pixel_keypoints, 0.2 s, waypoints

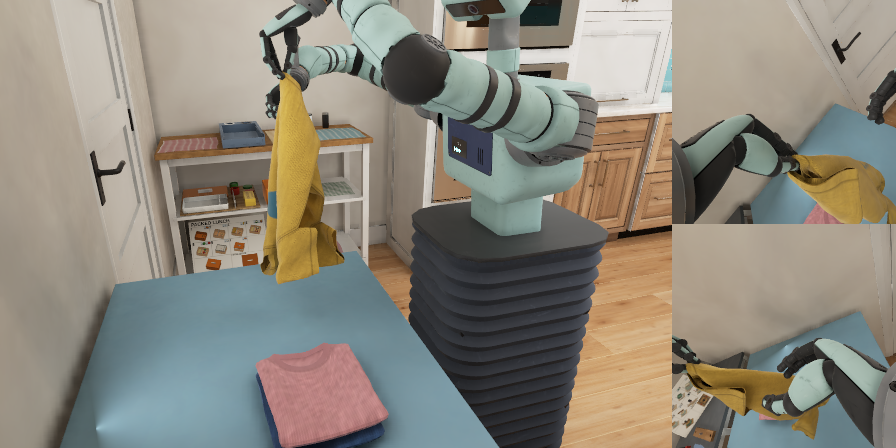R -104 -258 979, 35 52 -78, -84 55 -1, 35, tips 13 15 104, 18 63 105, 4 63 105. L -99 -274 830, 1 92 39, 99 -7 14, 0, tips 13 -32 106, 18 -41 105, 4 -39 105. Base. Camera 588, -2 -92 -39

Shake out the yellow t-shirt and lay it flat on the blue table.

R443296456471310453446335453t500500500i500501500m500499500 L440163500450272500439272500t503469485i497520490m500509495 B500501500
